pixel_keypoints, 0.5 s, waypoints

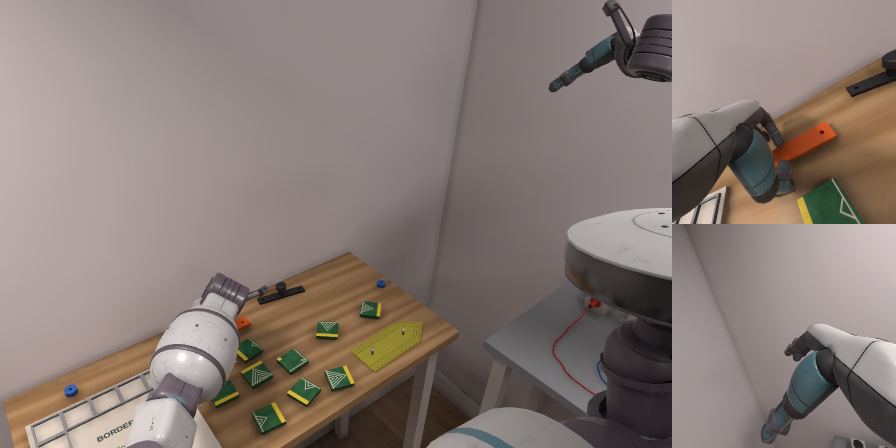R 492 -314 982, -38 15 91, 74 -54 40, 119, tips 21 -14 152, 30 130 154, 6 130 155. L -310 293 1241, -3 86 52, 68 40 -62, 13, tips 25 -35 133, 27 -81 135, 8 -54 82. Base. Camera 911, 3 -85 -52

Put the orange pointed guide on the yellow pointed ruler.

R795226499 L395587478399647480398640477t501491497i501509497m500499498 B500500500
